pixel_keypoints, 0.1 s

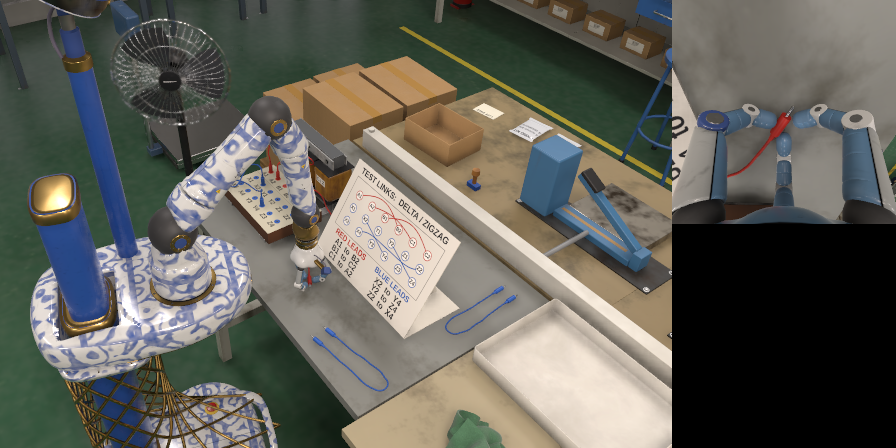R -78 163 1888, 0 76 65, -100 6 -7, 21, tips 0 -18 133, 17 10 133, -16 9 133. Base. Camera 1359, 1 -76 -65

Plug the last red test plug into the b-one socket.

R470538500478584500465586500t500501499i495497499m503498500 B500500500
